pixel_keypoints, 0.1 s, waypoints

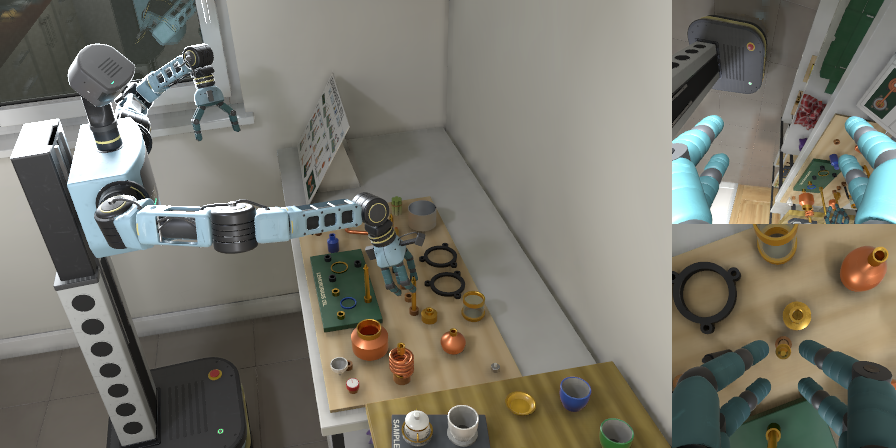R 165 141 1540, 41 79 46, -20 57 -80, 23, tips 19 -20 131, 19 20 131, -19 20 131, -19 -20 131. L -353 -275 1934, 20 94 27, 92 -27 27, 99, tips 19 58 131, 19 -57 131, -19 -57 131, -19 57 131. Base. Camera 1110, -8 -82 -57

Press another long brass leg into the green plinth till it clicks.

R549529500569580498567595502t500504500i500495500m500494500r500505500 L371301500401353501360368500t500500500i500500500m500500500r500500500
